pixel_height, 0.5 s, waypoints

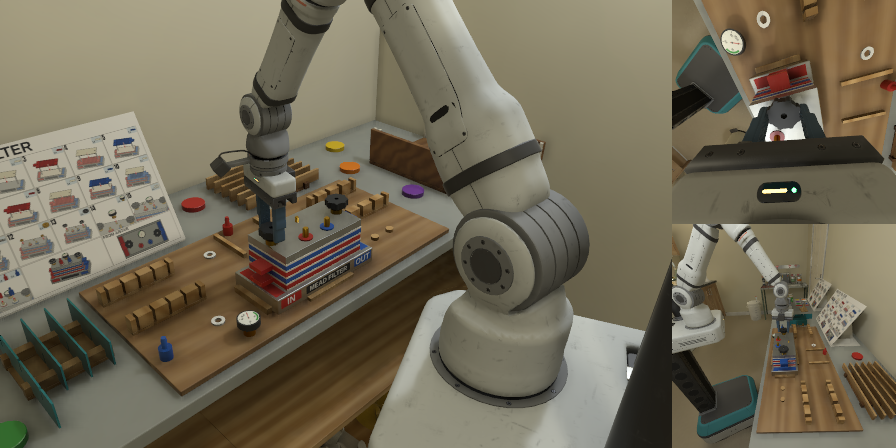R -111 551 923, 0 100 0, -56 0 83, 44. Base. Camera 703, 1 50 86, 100 -1 0

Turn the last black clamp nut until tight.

R271228151501626500489 B500500500
